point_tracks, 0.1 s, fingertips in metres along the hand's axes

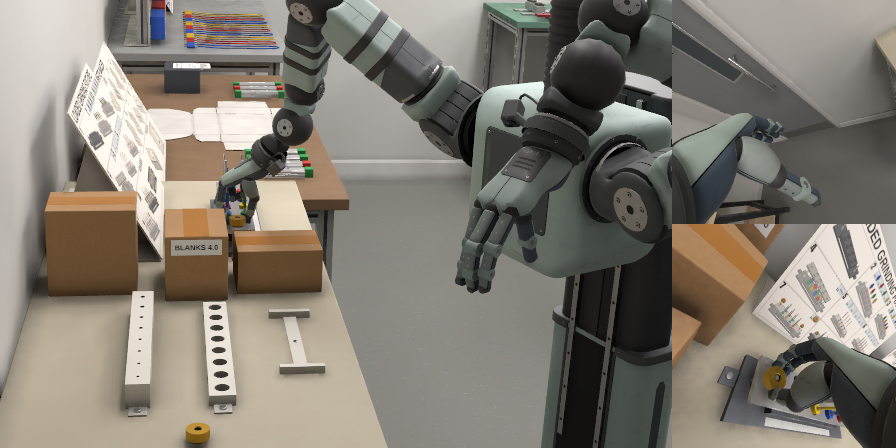R -176 -11 1997, -3 94 34, -97 -11 23, 19, tips 6 23 103, 22 54 105, 5 54 104, -9 36 47. L 158 39 1082, -4 94 33, 72 -21 66, 81, tips 13 10 103, 18 -89 104, 3 -89 105, -11 -90 102. Base. Camera 718, 4 -94 -33
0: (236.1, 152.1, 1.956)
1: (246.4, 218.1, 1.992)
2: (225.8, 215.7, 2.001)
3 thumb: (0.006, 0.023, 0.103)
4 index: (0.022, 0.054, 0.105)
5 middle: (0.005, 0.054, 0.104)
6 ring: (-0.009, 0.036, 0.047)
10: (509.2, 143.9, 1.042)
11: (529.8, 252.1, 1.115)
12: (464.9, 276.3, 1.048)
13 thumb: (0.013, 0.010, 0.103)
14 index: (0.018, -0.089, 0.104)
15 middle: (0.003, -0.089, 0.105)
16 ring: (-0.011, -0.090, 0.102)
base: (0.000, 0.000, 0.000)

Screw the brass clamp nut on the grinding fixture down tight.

0: (235.9, 151.9, 1.956)
1: (241.8, 217.8, 1.992)
2: (230.4, 215.8, 2.001)
3 thumb: (0.022, 0.052, 0.091)
4 index: (0.017, 0.038, 0.100)
5 middle: (0.005, 0.042, 0.099)
10: (509.0, 143.2, 1.042)
11: (529.6, 251.4, 1.116)
12: (464.7, 275.5, 1.049)
